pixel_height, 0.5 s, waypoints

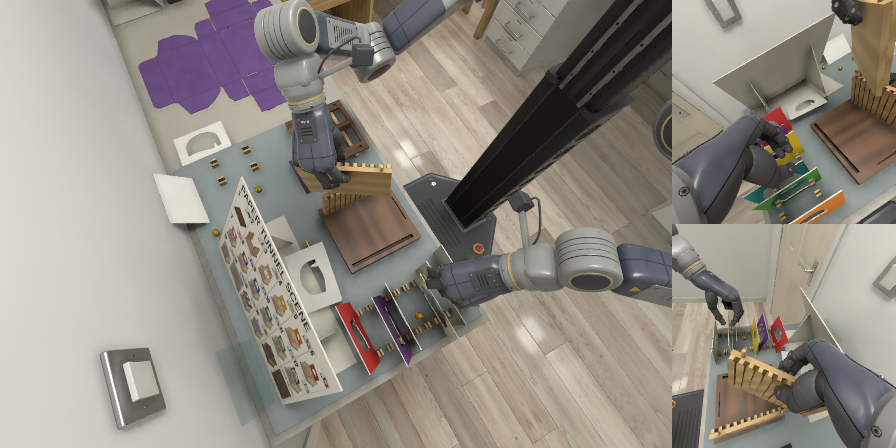R 6 512 284, 38 92 4, -14 10 -99, 10, tips 14 35 124, 23 59 125, 5 60 125, -10 43 56, -22 42 51. L 201 611 115, -9 97 24, 93 0 35, 12, tips 15 -33 124, 23 -60 125, 6 -60 126, -10 -40 66, -21 -39 60. Base. Camera 813, -1 94 33, 100 1 0

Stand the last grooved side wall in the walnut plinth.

R375205228462448507490t504531486i498485493m501483491r500500500l500500500 L441270203t500500500i500500501m500500500r500500500l501500499 B500500500
